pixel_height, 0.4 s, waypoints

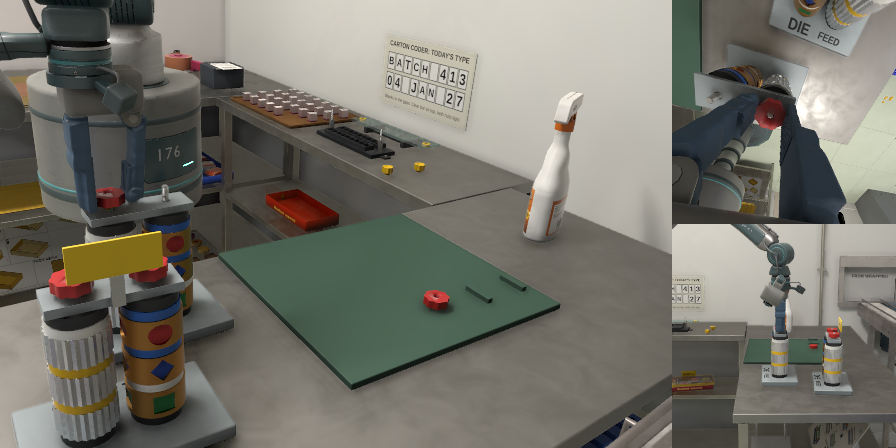R -262 282 666, 0 100 0, -83 0 -56, 32. Camera 477, 3 41 91, 100 -7 0

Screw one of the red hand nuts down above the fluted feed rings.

R094199192500518500489
